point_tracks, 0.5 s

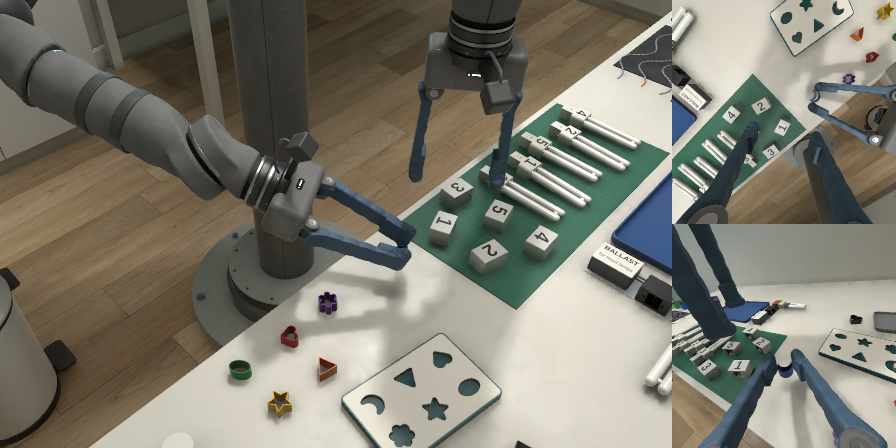R 76 26 756, 90 41 11, -23 69 -69, 23. L 143 -65 741, 0 72 69, -99 -9 9, 78. Camera 1395, 0 -72 -70
0: (307.7, 203.2, 0.744)
1: (400.7, 232.2, 0.771)
2: (394.9, 257.4, 0.742)
10: (471.0, 78.6, 0.659)
11: (414.1, 164.6, 0.746)
12: (497.9, 171.4, 0.737)

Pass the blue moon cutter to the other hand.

0: (321.5, 196.6, 0.754)
1: (411.6, 239.2, 0.763)
2: (400.5, 260.4, 0.738)
10: (508.5, 60.0, 0.675)
11: (448.4, 145.6, 0.764)
12: (530.6, 152.0, 0.755)
